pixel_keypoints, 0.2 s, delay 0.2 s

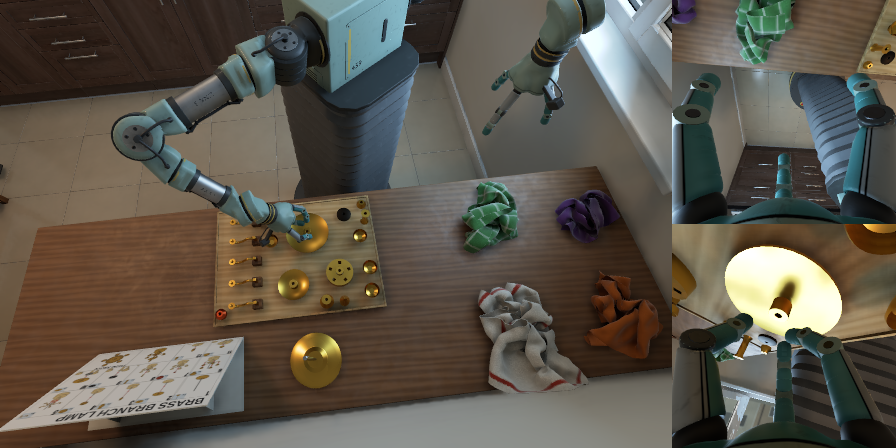R -103 -3 1034, 54 16 82, -33 -86 38, 29, tips 0 -48 148, 9 5 147, -9 5 147. L 414 -269 774, 2 39 92, -75 61 -24, 142, tips 0 82 147, 71 -41 147, -71 -41 147. Base. Camera 1010, -2 -39 -92

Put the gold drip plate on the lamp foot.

R441490511469507512466491508t500502499i500500500m500500500 L699268500650358500692304500
